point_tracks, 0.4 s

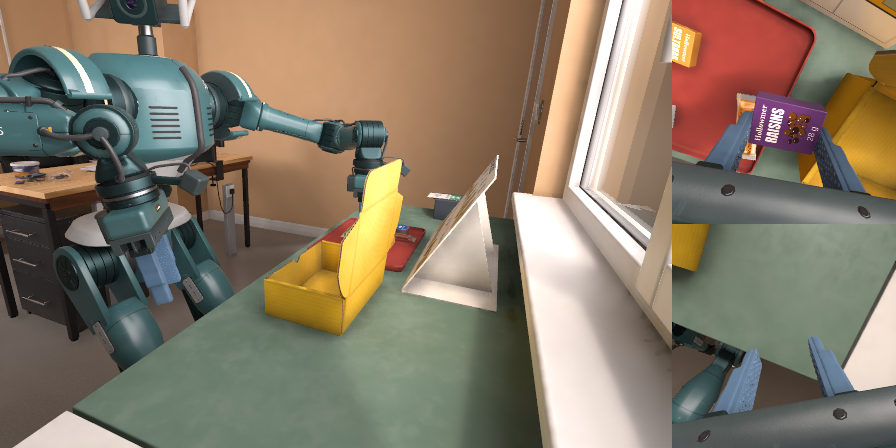R -233 83 516, 18 92 35, 20 32 -93, 48. L 70 -3 908, -3 95 30, -20 29 -94, 59. Base. Camera 380, 3 -95 -30
0: (133.9, 201.2, 0.473)
1: (170.8, 272.3, 0.547)
2: (160.3, 295.4, 0.484)
10: (366.5, 172.4, 0.873)
11: (361.8, 226.5, 0.871)
12: (365.9, 217.2, 0.945)
base: (0.000, 0.000, 0.000)

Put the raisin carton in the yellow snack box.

0: (133.9, 201.1, 0.473)
1: (170.9, 272.1, 0.547)
2: (160.3, 295.2, 0.484)
10: (338.2, 178.9, 0.794)
11: (330.5, 237.4, 0.797)
12: (342.2, 228.3, 0.860)
